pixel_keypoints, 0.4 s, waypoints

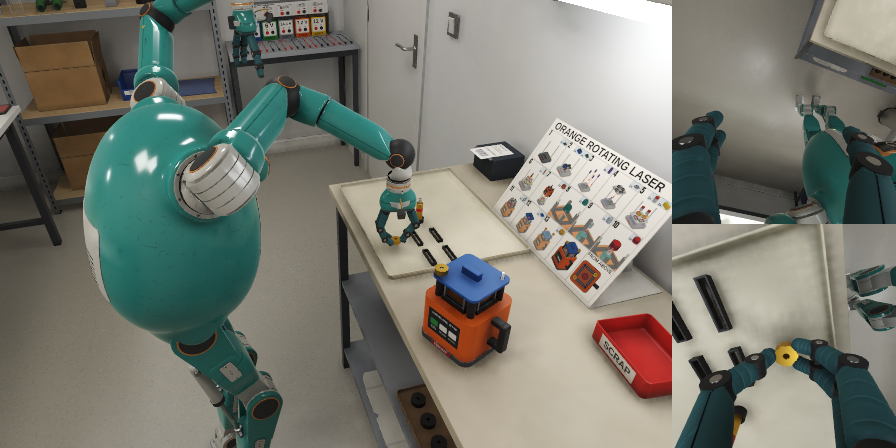R 156 35 1270, 4 84 55, -100 6 -3, 16, tips 0 -17 145, 12 17 145, -12 17 146. L -238 -437 1365, 3 83 55, 51 46 -73, 126, tips 0 75 145, 12 -74 147, -12 -74 147. Base. Camera 772, -3 -83 -55

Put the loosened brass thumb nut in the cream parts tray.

R561466506564525506555525506t500508497i500494498m500492497 L408194499424272500404254500 B500500500
